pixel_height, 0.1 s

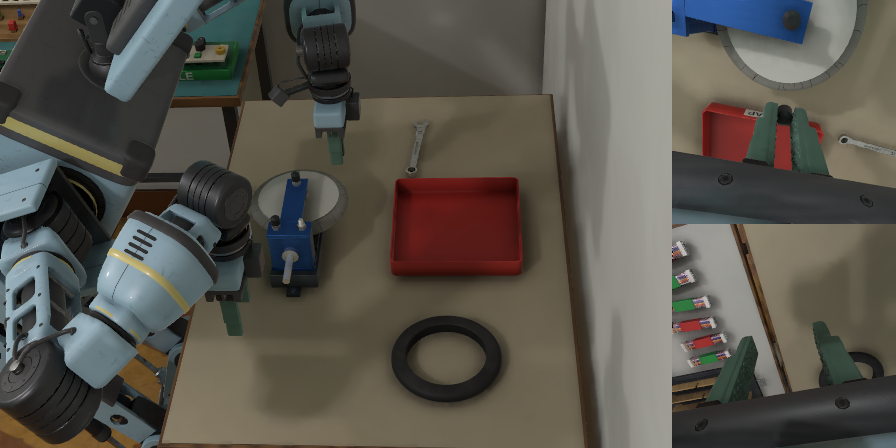R -227 1086 1063, 0 100 0, 9 0 100, 52. L -97 1153 1483, 0 100 -1, 9 1 100, 14. Base. Camera 1322, -6 66 75, 100 9 0

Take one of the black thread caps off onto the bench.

R237310236500500500500 L352134167500500500486 B500500500
